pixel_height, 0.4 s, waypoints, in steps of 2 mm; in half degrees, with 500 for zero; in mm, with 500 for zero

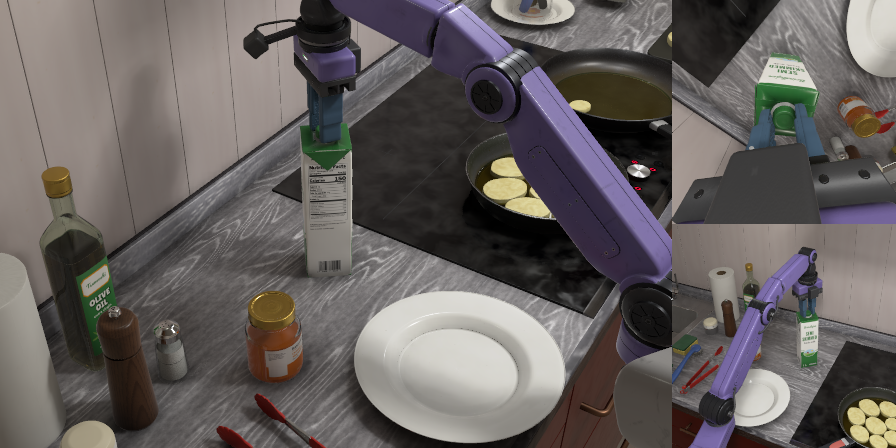R -21 633 1053, 0 100 0, 39 1 -92, 26. Camera 1783, -1 60 80, 100 1 0

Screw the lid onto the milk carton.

R324126574499502499524
